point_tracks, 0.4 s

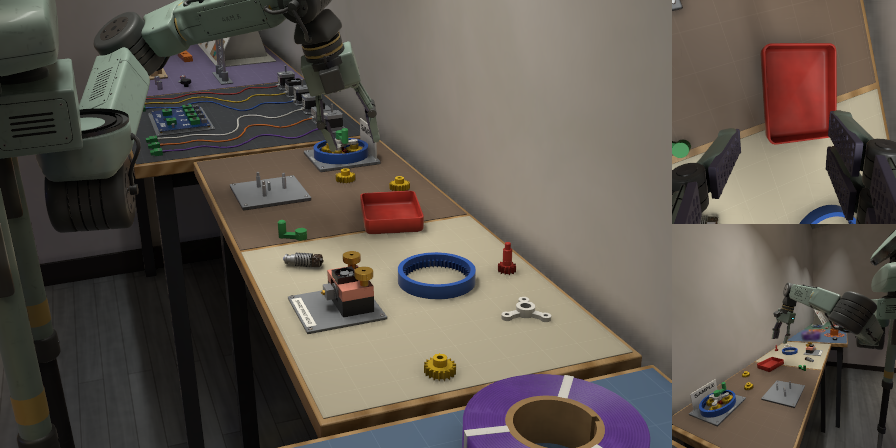R 27 -150 1433, 30 81 51, 95 -27 -12, 60. Base. Camera 592, -4 -92 -39
0: (329.5, 68.3, 1.371)
1: (328.2, 139.9, 1.437)
2: (374.2, 126.2, 1.428)
base: (0.000, 0.000, 0.000)

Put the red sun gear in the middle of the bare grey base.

0: (389.1, 90.5, 1.316)
1: (391.4, 160.6, 1.390)
2: (436.6, 154.4, 1.349)
